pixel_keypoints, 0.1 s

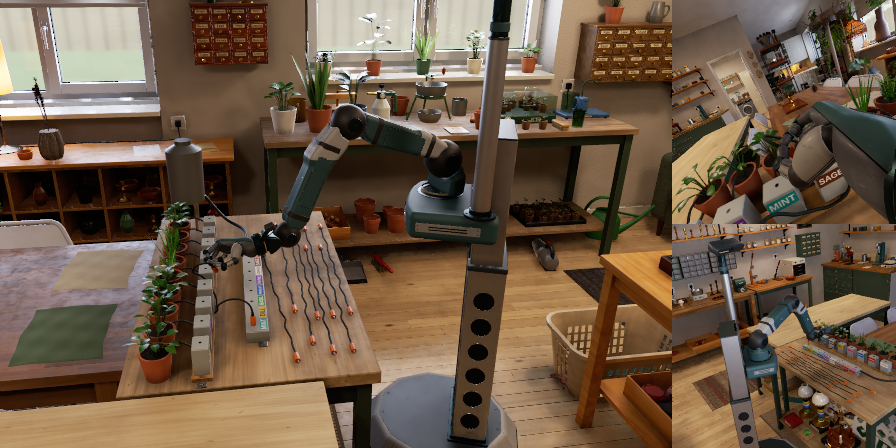R -335 116 1624, -47 64 -60, -88 -31 36, 0, tips 17 39 106, 19 54 109, 7 45 63. Base. Camera 909, 1 -92 -39

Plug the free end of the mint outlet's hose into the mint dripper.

R393534490370576483364573484t503516490i503484488m500500500 B500500500
